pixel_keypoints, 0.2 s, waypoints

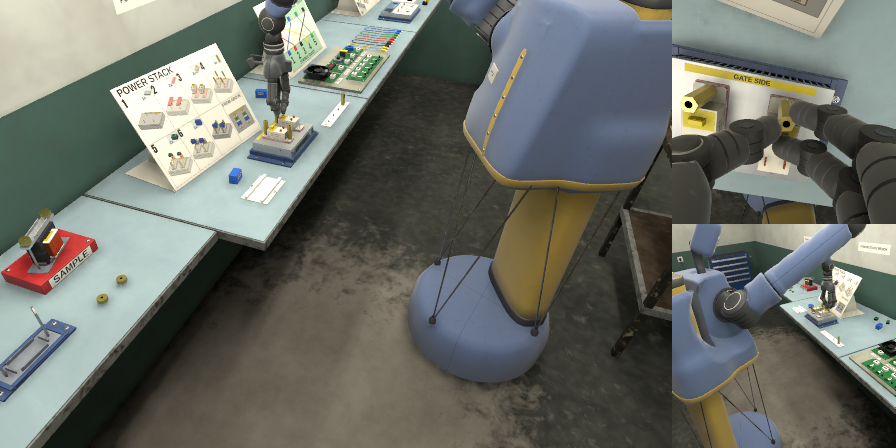R -183 -368 1475, -1 77 63, 20 -62 76, 0, tips 0 -14 175, 15 13 178, -15 1 174. Base. Camera 1579, 3 -77 -63

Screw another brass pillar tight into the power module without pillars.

R438270498439328500444325498t500514494i500485494m500495498 B500500500
